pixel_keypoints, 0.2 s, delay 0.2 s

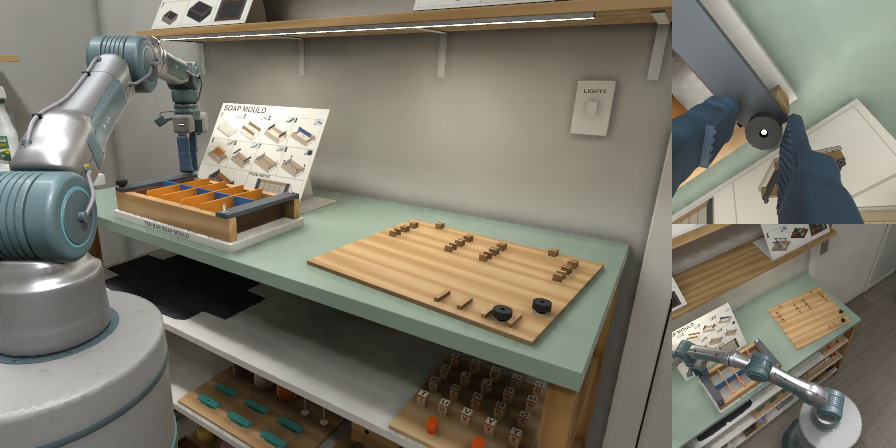R -414 -164 1361, 0 95 30, -3 -30 95, 38. Base. Camera 359, 1 -95 -30

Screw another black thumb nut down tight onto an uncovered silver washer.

R347351495357416504344413487 B500500500
